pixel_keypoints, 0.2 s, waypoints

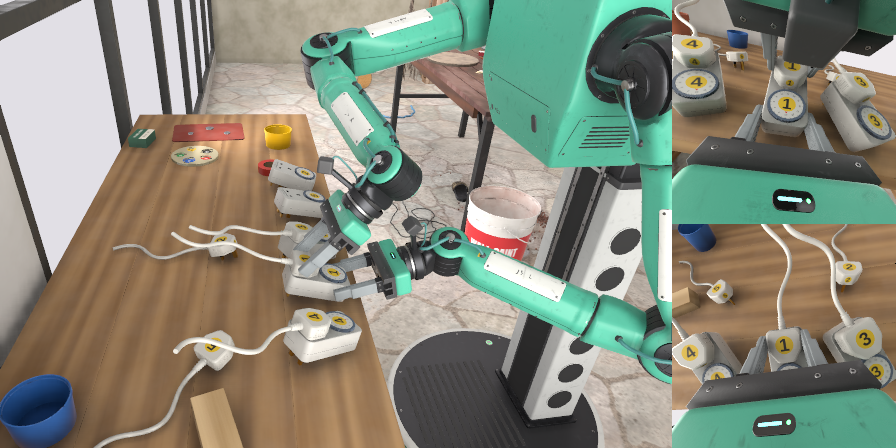R -54 59 846, -70 67 24, -21 -51 83, 49. L 2 102 886, -97 25 -8, -20 -52 83, 59. Base. Camera 572, 5 -85 -52

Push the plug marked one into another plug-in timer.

R518479500472573491464529509 L564558500495558510507611489
